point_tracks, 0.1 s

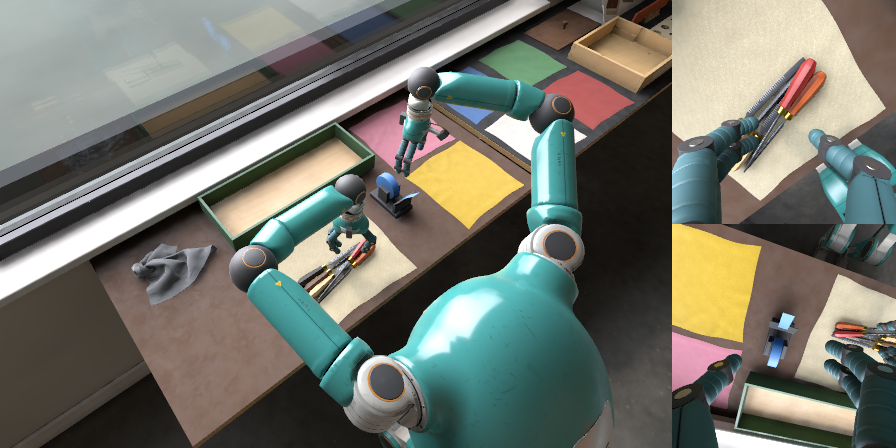R 203 -177 1228, 2 60 80, -52 68 -51, 91, tips 0 -55 146, 12 53 147, -12 53 147. L 41 63 1237, 4 60 80, 99 9 -11, 54, tips 0 36 146, 12 -35 147, -12 -36 146. Base. Camera 1119, -2 -60 -80
0: (416.5, 121.8, 1.133)
1: (419.9, 144.5, 1.256)
2: (401.5, 169.9, 1.200)
3: (0.000, -0.055, 0.146)
4: (0.012, 0.053, 0.147)
5: (-0.012, 0.053, 0.147)
10: (349.9, 219.5, 1.141)
11: (364.1, 247.9, 1.233)
12: (336.7, 245.2, 1.241)
13: (0.000, 0.036, 0.146)
14: (0.012, -0.035, 0.147)
15: (-0.012, -0.036, 0.146)
base: (0.000, 0.000, 0.000)

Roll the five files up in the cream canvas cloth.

0: (417.0, 124.8, 1.130)
1: (418.7, 147.3, 1.254)
2: (403.6, 172.7, 1.198)
3: (0.000, -0.053, 0.146)
4: (0.012, 0.051, 0.147)
5: (-0.012, 0.051, 0.147)
10: (346.2, 223.3, 1.131)
11: (360.6, 249.9, 1.226)
12: (333.2, 250.6, 1.227)
15: (-0.012, -0.035, 0.146)
